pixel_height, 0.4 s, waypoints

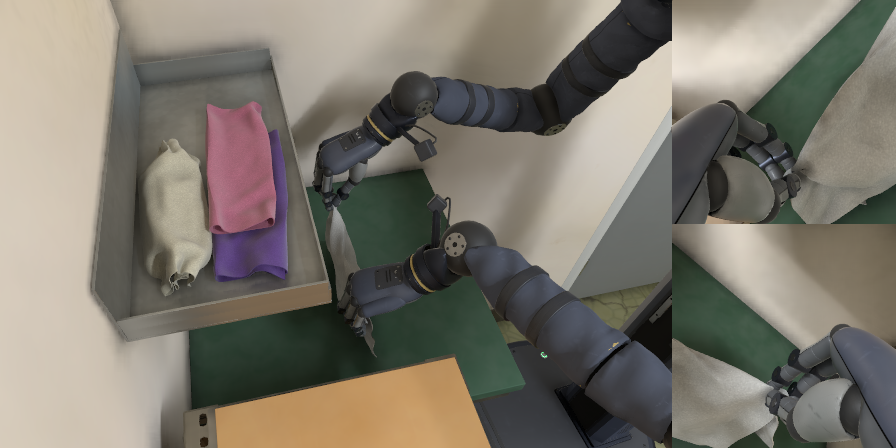R -4 651 606, -15 99 -5, -94 -16 -31, 0, tips 21 49 121, 25 60 127, 5 48 123, -12 48 122, -28 50 109. L 42 709 414, -12 99 0, 99 12 2, 0, tips 17 -44 122, 22 -59 125, 4 -58 125, -12 -53 122, -28 -56 109. Camera 818, 0 76 64, 100 1 0

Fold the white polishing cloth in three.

R335198166t498524487i495475490m500497498r500500500l500500500 L365302143500500502500t503473485i498520492m500510496r500500500l500501500
